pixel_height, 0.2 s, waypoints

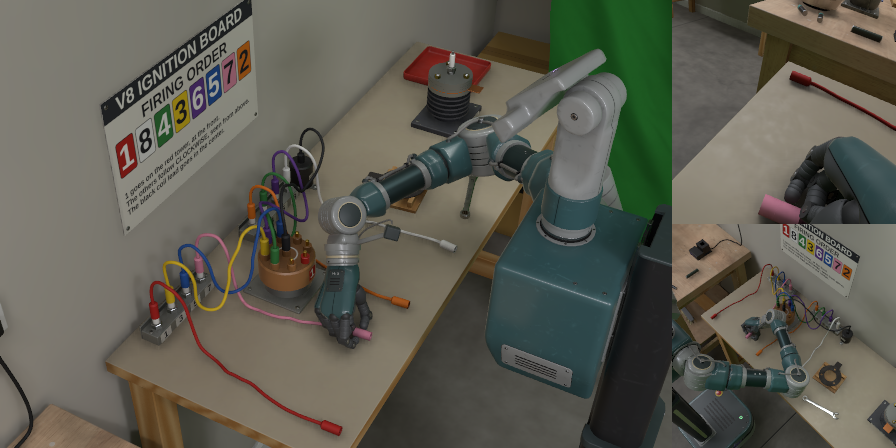R 49 1213 1133, 33 93 -15, -41 0 -91, 12, tips 17 28 106, 17 66 107, 7 43 74, -10 40 66, -22 39 59. Base. Camera 1209, 0 64 77, 100 0 0

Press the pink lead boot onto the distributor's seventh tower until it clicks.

R359336000500500500493t500505501i501495501m500500500r500500500l500500500 B500500500
